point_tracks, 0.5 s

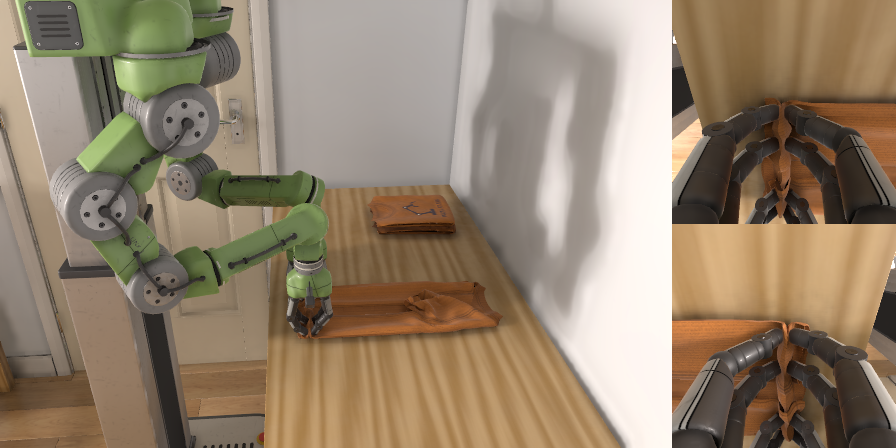R -55 216 1213, 0 86 51, -100 4 -8, 2, tips 19 -7 147, 18 12 146, -18 8 147, -18 -9 148. L -66 158 1325, 1 91 42, 100 -4 7, 1, tips 18 6 146, 18 -11 146, -18 -11 146, -18 7 147. Base. Camera 1554, 0 -89 -46
0: (308.1, 278.1, 1.152)
1: (314.4, 322.7, 1.214)
2: (304.2, 323.3, 1.212)
3: (0.019, -0.007, 0.147)
4: (0.018, 0.012, 0.146)
5: (-0.018, 0.008, 0.147)
6: (-0.018, -0.009, 0.148)
10: (305.3, 244.7, 1.275)
11: (311.4, 290.0, 1.326)
12: (302.6, 290.4, 1.324)
13: (0.018, 0.006, 0.146)
14: (0.018, -0.011, 0.146)
15: (-0.018, -0.011, 0.146)
16: (-0.018, 0.007, 0.147)
base: (0.000, 0.000, 0.000)

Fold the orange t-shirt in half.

0: (310.8, 273.1, 1.145)
1: (316.7, 318.3, 1.208)
2: (307.4, 318.8, 1.206)
3: (0.019, 0.024, 0.127)
4: (0.018, -0.028, 0.120)
5: (-0.018, -0.033, 0.117)
6: (-0.018, 0.033, 0.117)
10: (307.7, 239.5, 1.270)
11: (314.2, 285.1, 1.321)
12: (305.7, 285.6, 1.319)
13: (0.018, -0.022, 0.128)
14: (0.018, 0.030, 0.119)
15: (-0.018, 0.028, 0.120)
16: (-0.018, -0.032, 0.118)
